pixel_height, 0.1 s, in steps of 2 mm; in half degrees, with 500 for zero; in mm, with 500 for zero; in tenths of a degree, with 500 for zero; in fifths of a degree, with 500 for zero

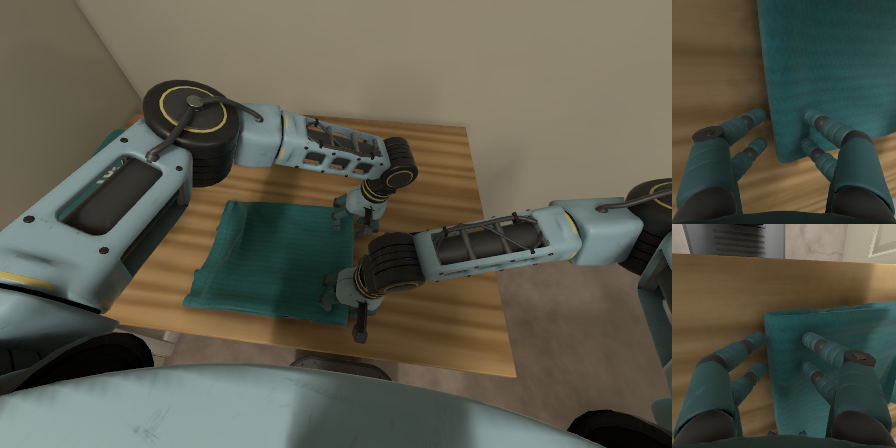R 13 543 153, -31 95 4, -94 -31 13, 38, tips 19 -27 131, 19 27 131, -19 27 131, -19 -27 131. L 34 543 339, -30 95 4, -94 -31 13, 37, tips 18 27 131, 19 -27 131, -19 -27 131, -19 27 131. Base. Head 8 58. Camera 1374, 0 85 53, 100 0 0

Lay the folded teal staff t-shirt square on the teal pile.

R341300412500500500501t500500500i500500500m500499500r500500500 L348224412500500500501t500500500i500500500m500500500r500500500 B500500500 E501500
